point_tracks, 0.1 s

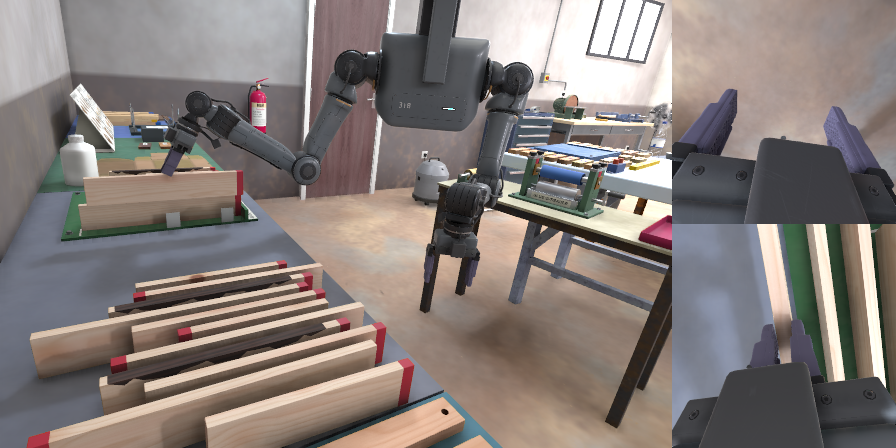R -485 -156 1144, -48 87 9, -47 -34 81, 17. L 283 137 1006, -7 93 35, -99 -9 4, 94. Base. Camera 489, 7 -93 -35
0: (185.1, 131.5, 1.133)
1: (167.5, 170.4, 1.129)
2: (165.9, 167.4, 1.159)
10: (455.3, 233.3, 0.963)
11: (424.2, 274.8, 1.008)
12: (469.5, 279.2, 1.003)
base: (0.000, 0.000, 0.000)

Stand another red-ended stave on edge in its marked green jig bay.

0: (182.7, 129.3, 1.172)
1: (165.4, 166.2, 1.176)
2: (164.6, 164.6, 1.192)
10: (455.2, 233.3, 0.963)
11: (424.1, 274.8, 1.008)
12: (469.3, 279.2, 1.004)
